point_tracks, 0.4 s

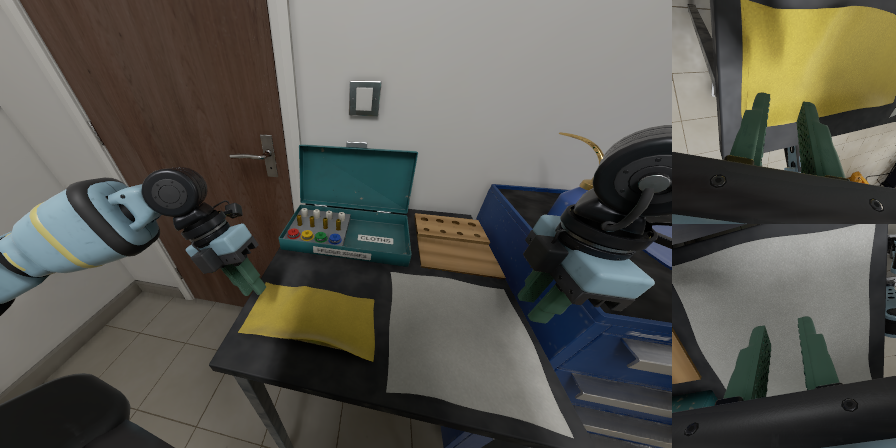R 292 118 329, 0 81 59, -20 58 -79, 24. L -159 121 427, 41 83 39, 86 -21 -46, 24. Base. Head 20 36. Camera 413, 0 -81 -58
0: (588.4, 241.2, 0.259)
1: (526.5, 290.9, 0.347)
2: (541.6, 316.8, 0.312)
10: (212.5, 235.5, 0.380)
11: (259.6, 285.4, 0.417)
12: (243.7, 287.1, 0.437)
base: (0.000, 0.000, 0.000)
head: (0.351, 0.620)

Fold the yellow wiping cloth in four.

0: (588.8, 241.1, 0.258)
1: (526.7, 290.9, 0.347)
2: (541.9, 316.8, 0.312)
10: (246.8, 233.5, 0.370)
11: (287.2, 287.7, 0.407)
12: (268.5, 288.5, 0.425)
